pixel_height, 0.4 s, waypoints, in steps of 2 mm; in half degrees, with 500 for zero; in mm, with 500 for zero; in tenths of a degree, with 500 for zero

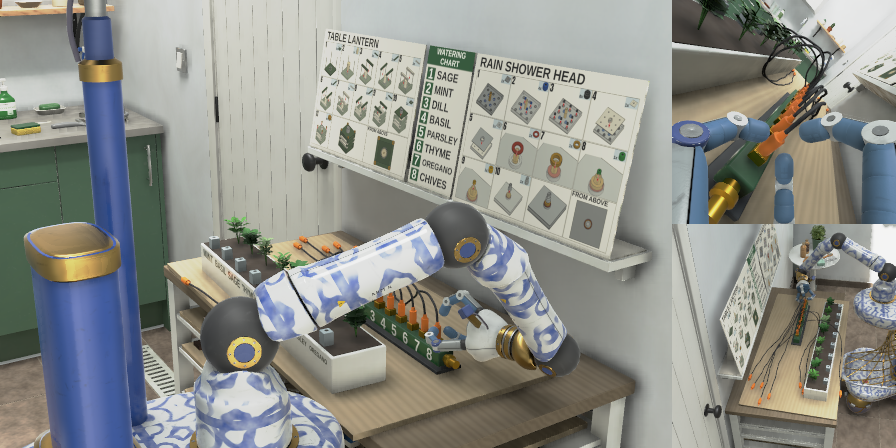R 188 681 1483, -69 11 72, 69 -23 69, 31, tips 0 -23 133, 21 12 132, -20 12 132. Base. Camera 1623, 0 31 95, 100 0 0

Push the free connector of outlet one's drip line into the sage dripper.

R450314486491531542499t500500500i500500500m499501500 B500500500
